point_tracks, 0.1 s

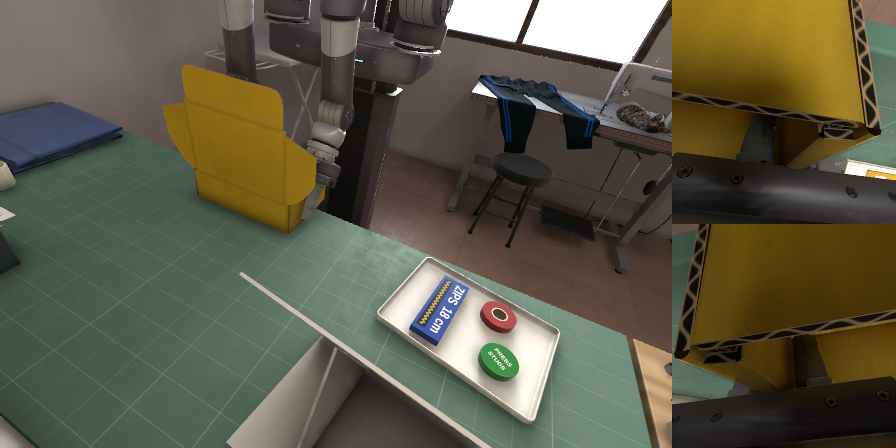R -292 -110 807, -34 94 10, 89 35 -28, 21. L -79 -27 742, -35 93 11, 89 37 -28, 21. Base. Camera 1233, 12 -78 -62
0: (228.1, 128.3, 0.795)
1: (205.9, 174.1, 0.813)
2: (219.6, 179.5, 0.801)
10: (317.9, 158.7, 0.730)
11: (307.2, 214.0, 0.737)
12: (291.2, 207.4, 0.748)
base: (0.000, 0.000, 0.000)

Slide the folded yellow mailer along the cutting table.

0: (229.0, 129.6, 0.799)
1: (205.8, 174.8, 0.813)
2: (219.4, 180.3, 0.801)
10: (318.7, 159.6, 0.732)
11: (307.5, 214.6, 0.736)
12: (291.4, 207.9, 0.748)
